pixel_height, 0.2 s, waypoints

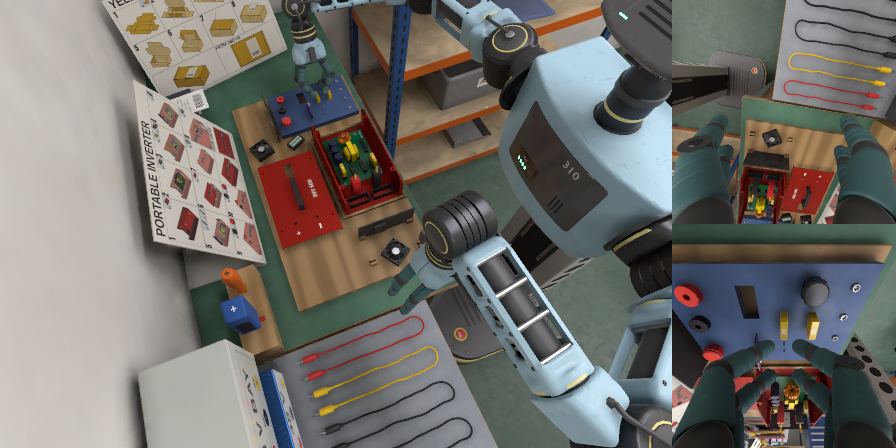R -103 815 808, 13 93 -35, 93 0 36, 17, tips 18 -17 131, 19 16 131, -19 17 131, -19 -16 131. L 123 663 209, 0 100 0, -87 0 -50, 112, tips 19 66 131, 19 -66 131, -19 -66 131, -19 66 131. Base. Camera 896, -6 90 43, 100 6 0

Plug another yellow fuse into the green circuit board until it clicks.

R317093061500500500499i500500500m500499500r500501500 L430279232 B500500500
